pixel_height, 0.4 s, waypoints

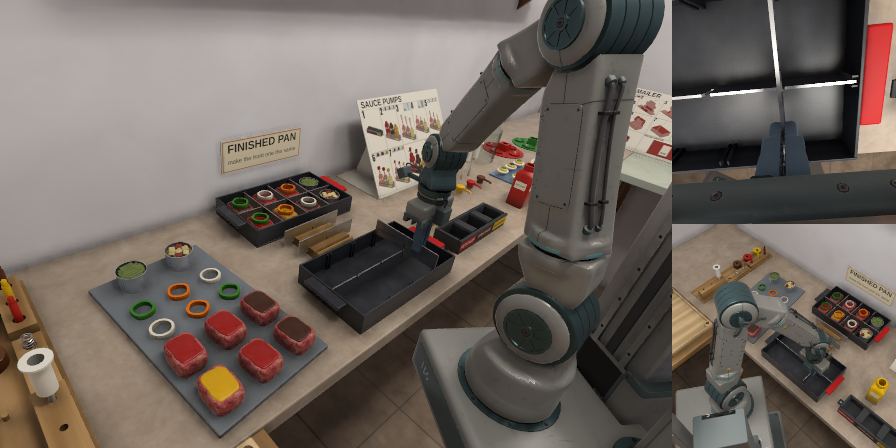R 246 497 744, 0 100 0, 73 0 69, 2. Base. Camera 578, 6 53 85, 99 -12 0

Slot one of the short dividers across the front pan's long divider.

R415255050500500500498 B500500500
